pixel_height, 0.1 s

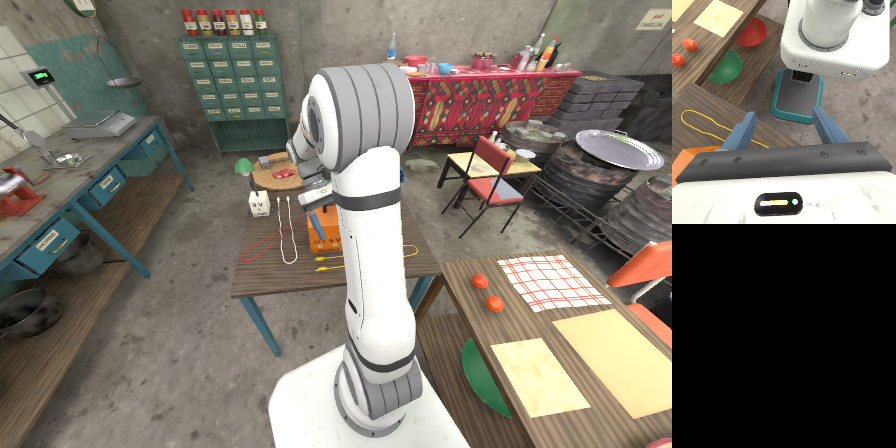R -6 458 442, 36 78 -52, -76 -7 -64, 76. Base. Camera 757, 0 71 71, 100 0 0

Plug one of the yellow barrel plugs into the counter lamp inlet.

R333232282499519502497 B500500500
